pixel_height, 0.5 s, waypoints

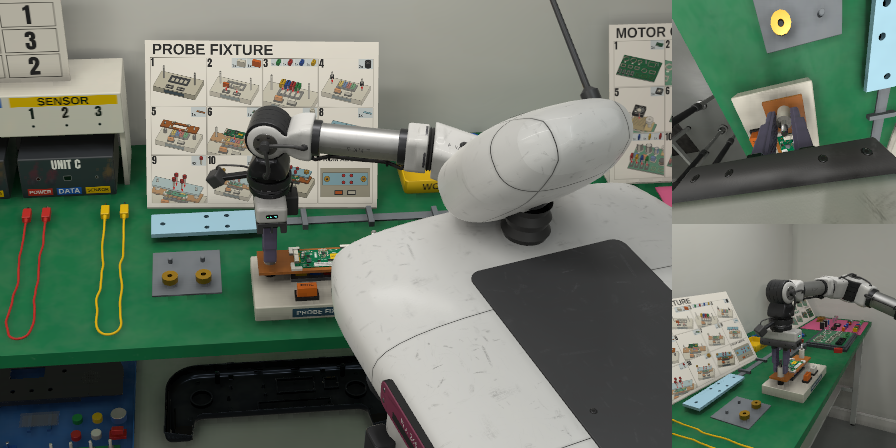R -74 1124 1442, 0 100 0, -12 0 99, 19. Camera 1205, 2 60 80, 100 -3 0

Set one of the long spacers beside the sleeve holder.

R269241096500500500495
